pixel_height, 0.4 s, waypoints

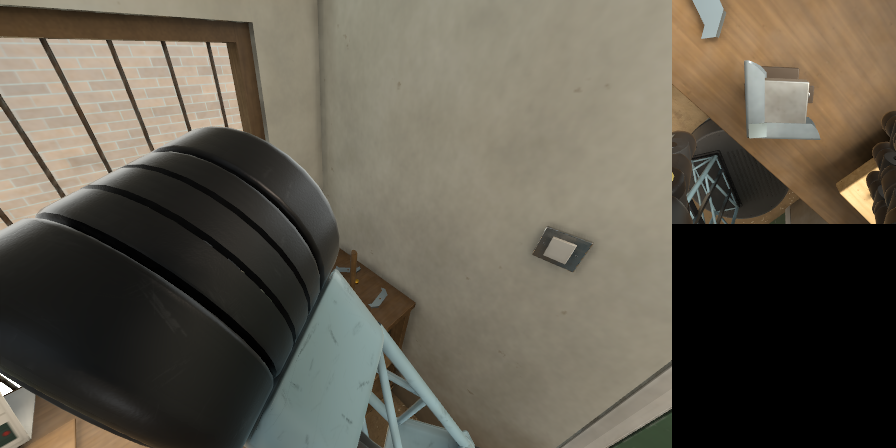R -313 729 255, 0 100 1, 8 -1 100, 152, tips 0 -90 177, 30 92 178, 0 91 178, -30 91 178. Base. Head -12 33. Camera 841, 0 55 83, 100 0 0

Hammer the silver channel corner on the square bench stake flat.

R201414137500500500493t500506499i500491500m500491500r500491500 B500500500
